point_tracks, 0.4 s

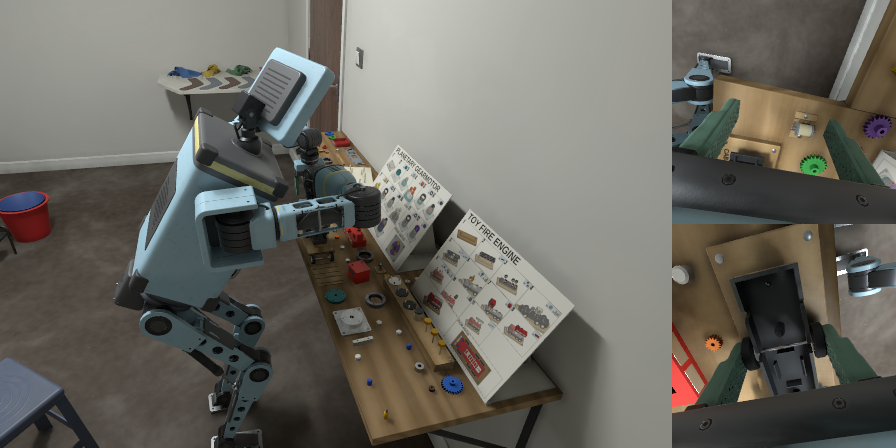R -71 26 1578, -3 86 51, -96 12 -26, 71. L -102 -130 1751, -3 86 51, 96 -12 25, 84. Base. Camera 871, 4 -86 -51
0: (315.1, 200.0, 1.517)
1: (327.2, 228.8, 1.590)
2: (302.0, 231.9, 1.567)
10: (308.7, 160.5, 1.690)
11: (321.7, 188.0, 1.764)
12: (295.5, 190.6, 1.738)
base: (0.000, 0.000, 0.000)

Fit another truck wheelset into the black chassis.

0: (315.1, 200.0, 1.517)
1: (329.3, 228.6, 1.592)
2: (299.8, 232.2, 1.565)
